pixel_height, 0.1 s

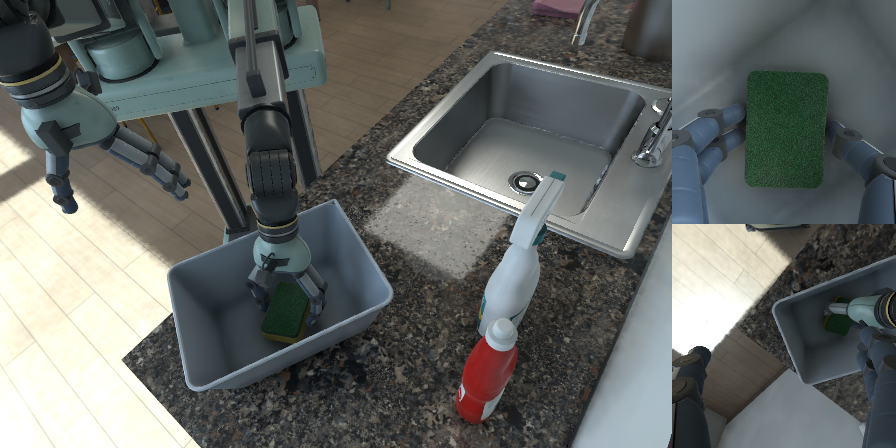R -321 344 377, 0 100 0, 99 0 10, 126, tips 0 -75 146, 12 74 147, -12 74 147. L -162 609 347, -9 94 -33, -97 0 26, 68, tips 0 43 146, 12 -42 147, -12 -42 147. Camera 639, -10 75 65, 99 13 0

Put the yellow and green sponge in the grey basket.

R123193295 L288307030500500500514t500507499i500493499m500492499
